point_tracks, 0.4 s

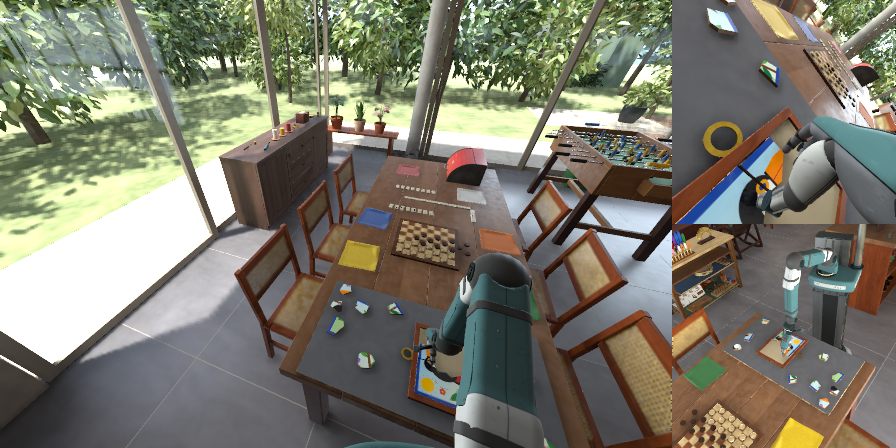R 355 479 923, 7 89 45, 21 -46 86, 44, tips 15 6 125, 15 87 126, 6 44 71. Base. Camera 1744, 0 -79 -61
0: (433.2, 328.4, 0.868)
1: (430.6, 358.5, 0.895)
2: (428.5, 343.1, 0.950)
3: (0.015, 0.006, 0.125)
4: (0.015, 0.087, 0.126)
5: (0.006, 0.044, 0.071)
base: (0.000, 0.000, 0.000)

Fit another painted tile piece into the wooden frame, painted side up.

0: (436.7, 331.9, 0.857)
1: (433.9, 363.5, 0.878)
2: (431.7, 348.1, 0.934)
3: (0.015, 0.007, 0.125)
5: (0.006, 0.044, 0.073)
